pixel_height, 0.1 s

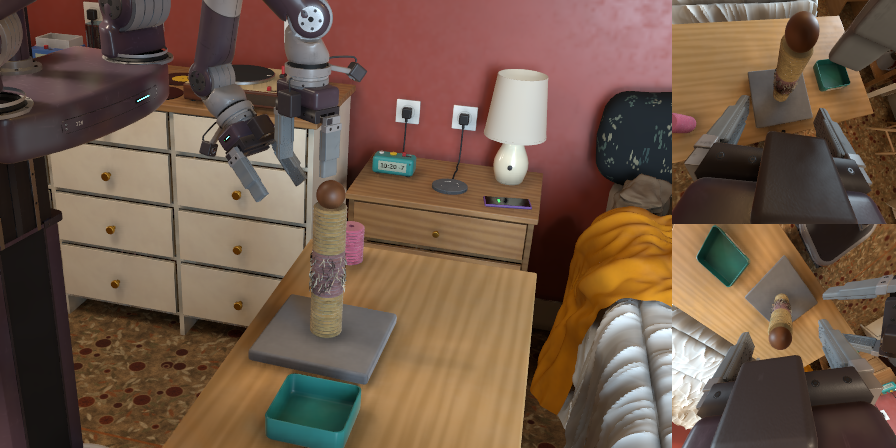R -32 430 1188, 0 100 0, -67 0 74, 94. L -79 511 1280, 56 70 -43, -59 -2 -80, 94. Base. Camera 776, 2 41 91, 100 -4 0

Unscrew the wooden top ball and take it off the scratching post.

R323170323500537499500 L281204232492503487500 B500500500
